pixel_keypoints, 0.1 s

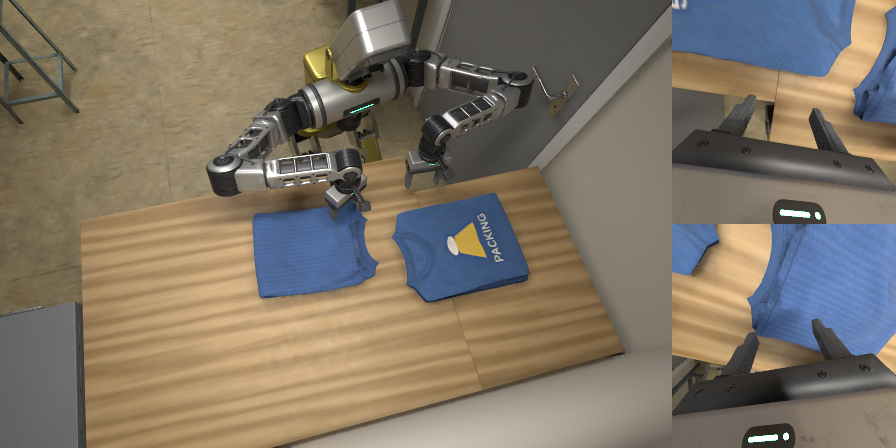R 24 -47 1211, -2 45 89, -71 62 -33, 75. L 249 -122 1248, -1 53 85, -98 15 -11, 75. Base. Camera 1223, 3 -38 -93

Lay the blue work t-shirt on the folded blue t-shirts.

R511442499520461499496491499 L592395500
